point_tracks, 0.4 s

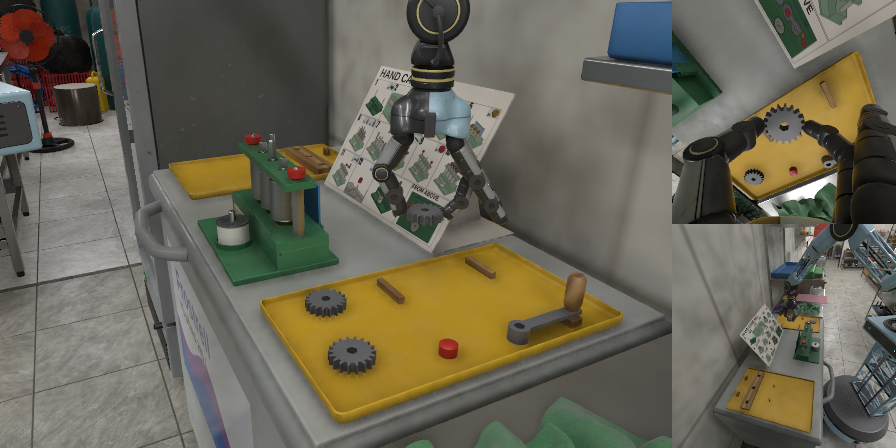R 136 -31 839, 1 92 40, 99 6 -15, 52, tips 0 -38 176, 30 106 171, 0 37 178, -30 108 170. Base. Camera 1286, 0 -92 -39
0: (428.6, 125.8, 0.791)
1: (400.3, 201.8, 0.845)
2: (447.5, 204.3, 0.834)
3: (0.000, -0.038, 0.176)
4: (0.030, 0.106, 0.171)
5: (0.000, 0.037, 0.178)
6: (-0.030, 0.108, 0.170)
base: (0.000, 0.000, 0.000)

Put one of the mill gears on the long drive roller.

0: (367.9, 84.7, 0.817)
1: (348.0, 162.1, 0.864)
2: (384.1, 162.3, 0.863)
3: (0.000, -0.024, 0.173)
4: (0.030, 0.107, 0.171)
5: (0.000, 0.016, 0.172)
6: (-0.030, 0.109, 0.170)
